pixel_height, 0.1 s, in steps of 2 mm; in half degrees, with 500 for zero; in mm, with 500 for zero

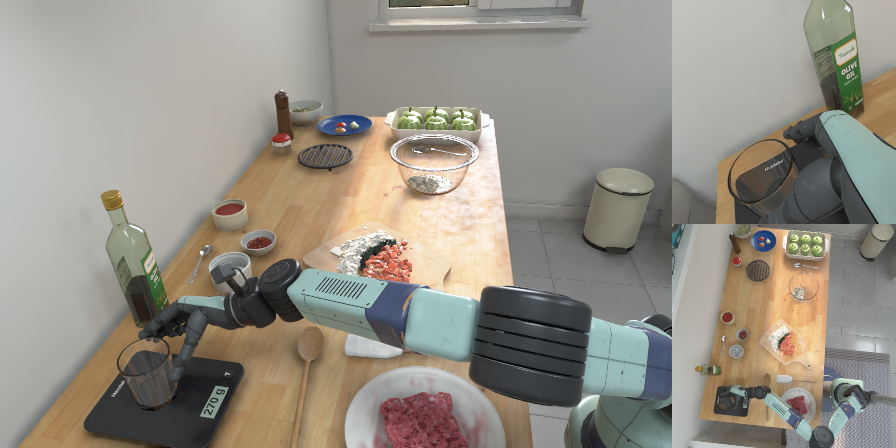R -318 576 550, -67 53 -53, -63 -2 77, 96, tips 15 -13 123, 21 102 125, 4 106 125, -13 106 122, -27 102 103. Camera 1556, -3 54 84, 100 6 0

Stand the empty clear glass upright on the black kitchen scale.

R182320511500500500500t500500500i500504498m500501500r500500500l500502499
